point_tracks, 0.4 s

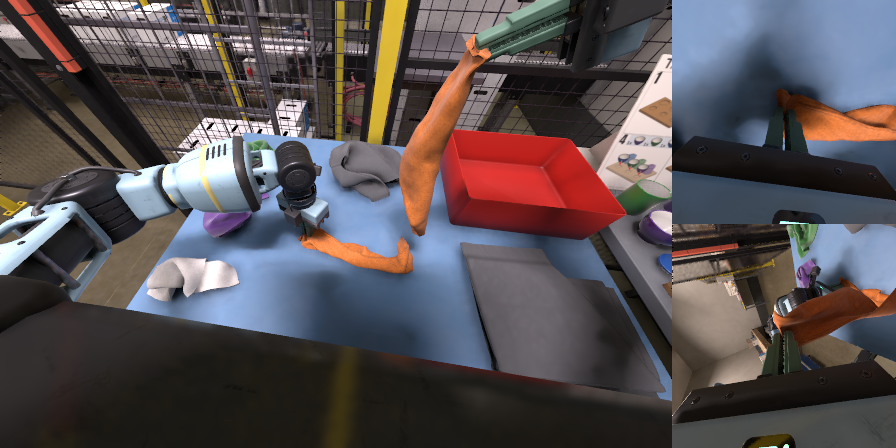R 171 -200 250, -88 17 45, 46 56 69, 4. L -72 17 581, 2 59 81, 84 43 -33, 5. Base. Head 8 54. Camera 500, 0 -58 -81
0: (650.2, -28.0, 0.196)
1: (487.8, 32.2, 0.242)
2: (487.7, 55.6, 0.258)
10: (300.5, 198.1, 0.484)
11: (310.9, 231.5, 0.577)
12: (303.3, 227.3, 0.586)
base: (0.000, 0.000, 0.000)
head: (0.148, 0.951)

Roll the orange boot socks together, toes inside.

0: (650.3, -28.2, 0.196)
1: (487.9, 33.6, 0.243)
2: (487.7, 53.8, 0.257)
10: (287.9, 172.2, 0.435)
11: (305.4, 214.4, 0.523)
12: (298.6, 211.7, 0.531)
head: (0.145, 0.951)
